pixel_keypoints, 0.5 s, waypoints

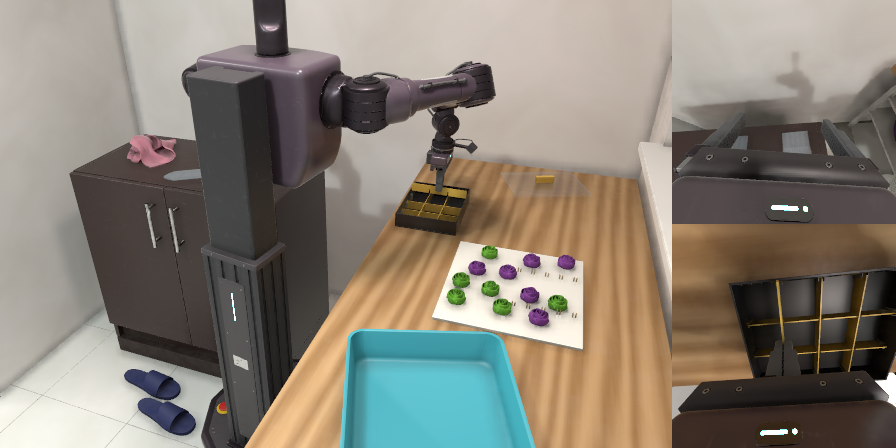R 322 -116 1748, 0 87 49, -36 46 -81, 1. L -164 -398 1932, 24 23 94, 88 35 -31, 110. Base. Camera 809, -2 -88 -48

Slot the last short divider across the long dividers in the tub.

R603402509601453506601456510 L440303500468335500436319500 B500500500
